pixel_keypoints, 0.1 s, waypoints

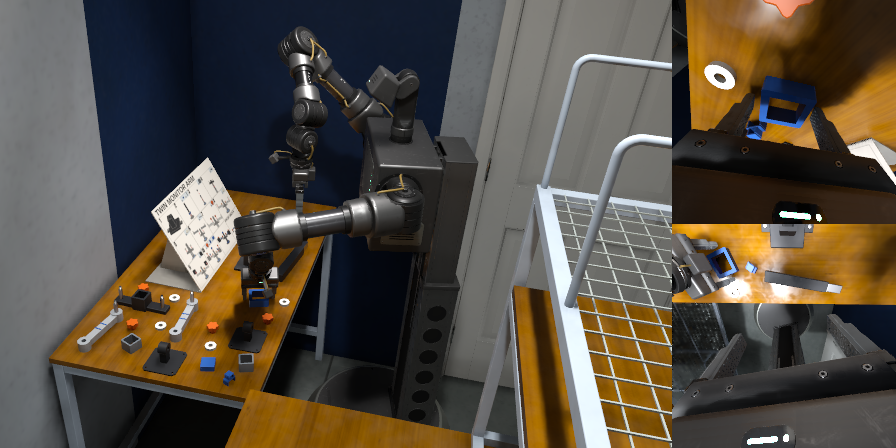R -115 -73 1960, -7 86 50, -5 -51 86, 110. L -240 222 1950, -12 63 76, -99 2 -17, 76. Base. Camera 2013, 7 -86 -50

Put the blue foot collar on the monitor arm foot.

R464412500 L424572501413606502432606499
